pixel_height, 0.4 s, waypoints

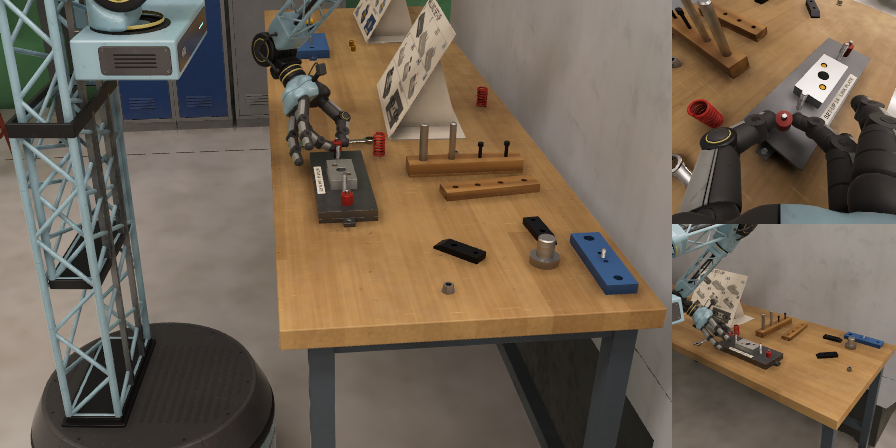R -9 712 1763, 51 61 -61, -75 -3 -66, 18, tips 0 -22 175, 30 96 176, 0 19 177, -30 95 176. Base. Camera 775, 0 47 89, 100 1 0

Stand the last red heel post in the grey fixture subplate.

R333146049501500501485t500515494i500500500m500477490 B500500500
